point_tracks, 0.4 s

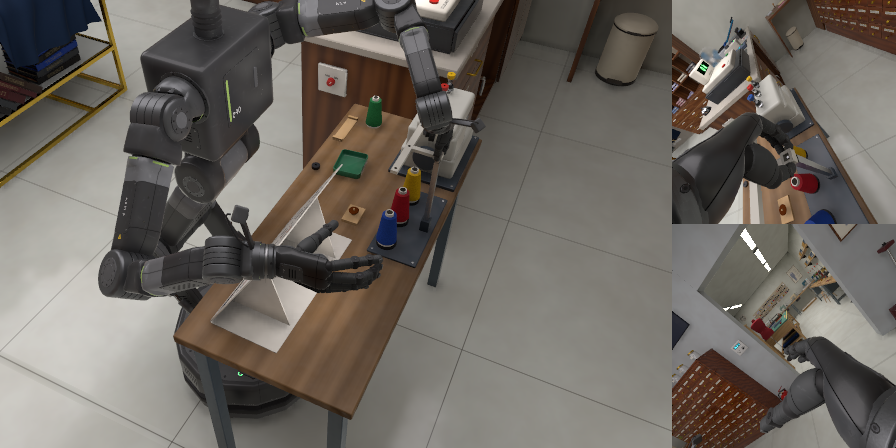R 30 34 1026, 79 -37 49, 61 53 -59, 96, tips 15 -12 123, 21 106 124, 4 106 125, -13 107 122, -28 104 102. L 265 -183 1526, -3 69 72, -37 66 -65, 17, tips 15 -29 124, 24 -60 126, 6 -62 125, -10 -38 59, -21 -39 53. Base. Camera 1240, 3 -70 -71
0: (295.2, 270.8, 0.967)
1: (332.0, 224.6, 1.060)
2: (374.4, 261.7, 0.992)
3: (0.015, -0.012, 0.123)
4: (0.021, 0.106, 0.124)
5: (0.004, 0.106, 0.125)
6: (-0.013, 0.107, 0.122)
7: (-0.028, 0.104, 0.102)
10: (445.9, 112.8, 1.440)
11: (436.6, 155.7, 1.514)
12: (440.3, 147.4, 1.538)
13: (0.015, -0.029, 0.124)
14: (0.024, -0.060, 0.126)
15: (0.006, -0.062, 0.125)
16: (-0.010, -0.038, 0.059)
17: (-0.021, -0.039, 0.053)
base: (0.000, 0.000, 0.000)

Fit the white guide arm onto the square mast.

0: (295.2, 270.9, 0.967)
1: (331.9, 224.7, 1.060)
2: (374.4, 261.8, 0.992)
10: (445.3, 116.6, 1.448)
11: (436.7, 157.4, 1.527)
12: (438.9, 152.5, 1.541)
13: (0.017, -0.050, 0.117)
14: (0.022, -0.050, 0.123)
15: (0.005, -0.053, 0.121)
17: (-0.020, -0.039, 0.052)
